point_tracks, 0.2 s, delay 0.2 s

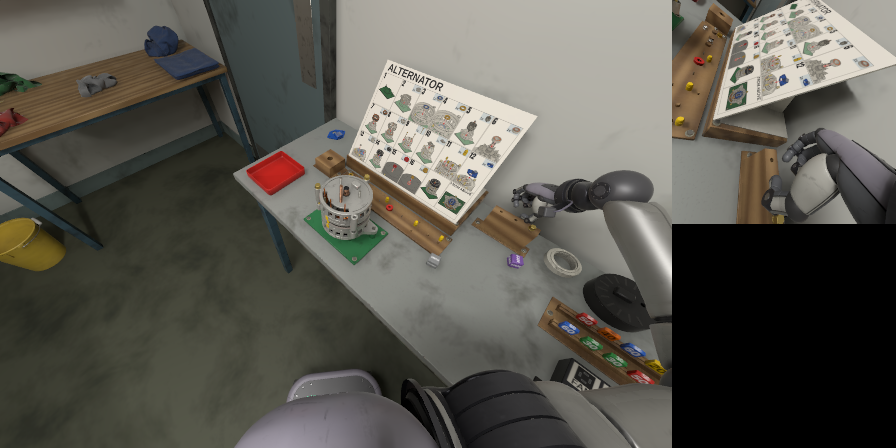R 451 -28 600, -1 59 81, -3 -81 59, 12, tips 14 22 91, 15 57 92, 5 37 62, -8 34 56. Base. Head -6 54. Camera 613, 0 -58 -81
0: (553.0, 175.3, 0.503)
1: (520.5, 216.6, 0.591)
2: (514.3, 206.5, 0.610)
3: (0.014, 0.022, 0.091)
4: (0.015, 0.057, 0.092)
5: (0.005, 0.037, 0.062)
6: (-0.008, 0.034, 0.056)
base: (0.000, 0.000, 0.000)
head: (-0.098, 0.949)

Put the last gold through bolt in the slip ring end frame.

0: (577.1, 187.1, 0.518)
1: (543.0, 225.3, 0.606)
2: (534.5, 215.4, 0.624)
3: (0.015, 0.022, 0.091)
4: (0.015, 0.057, 0.091)
6: (-0.008, 0.034, 0.055)
